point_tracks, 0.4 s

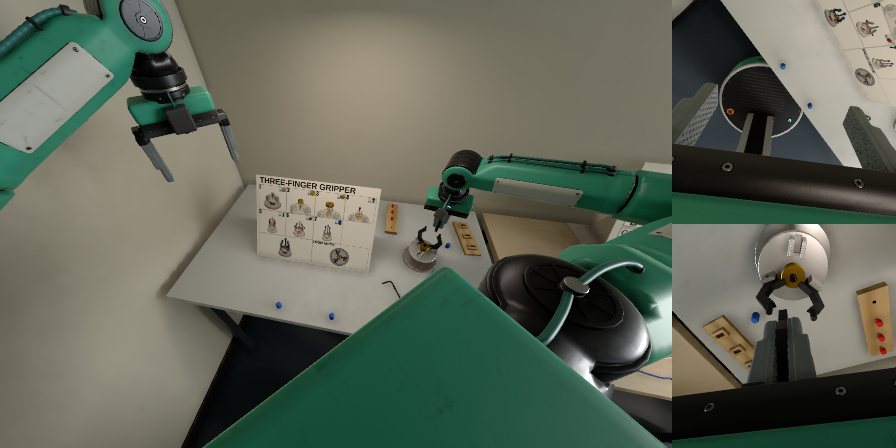R 315 -2 685, 11 59 80, -91 -27 32, 7. L -258 -116 432, 0 68 73, 82 -41 39, 110. Base. Camera 707, 0 -68 -73
0: (449.7, 195.4, 0.589)
1: (442.7, 223.5, 0.681)
2: (433.3, 221.1, 0.690)
10: (167.5, 94.1, 0.345)
11: (235.0, 152.9, 0.457)
12: (163.6, 173.8, 0.407)
base: (0.000, 0.000, 0.000)

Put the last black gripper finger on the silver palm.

0: (431.7, 220.7, 0.626)
1: (426.0, 244.0, 0.718)
2: (420.2, 240.6, 0.728)
10: (167.6, 94.0, 0.345)
11: (235.1, 152.8, 0.457)
12: (163.8, 173.7, 0.407)
